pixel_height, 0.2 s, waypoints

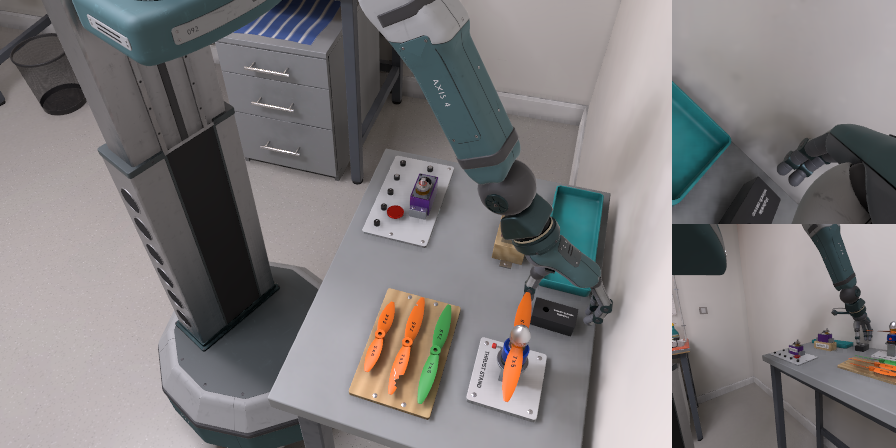R 293 792 522, -4 100 -9, 91 0 -41, 76, tips 15 1 125, 24 92 126, 6 92 126. Base. Camera 844, -5 75 66, 100 6 0

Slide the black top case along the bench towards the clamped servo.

R558304047500500500499t500500500i500499500m500500500 B500500500
